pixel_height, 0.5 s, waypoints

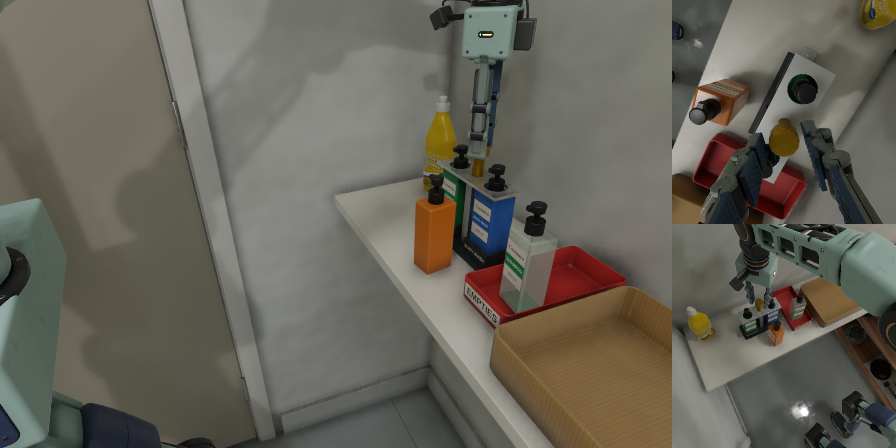R 207 228 628, 0 100 0, 48 0 88, 38. Camera 421, -3 50 87, 100 6 0

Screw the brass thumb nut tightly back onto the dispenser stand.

R481138192500396500462
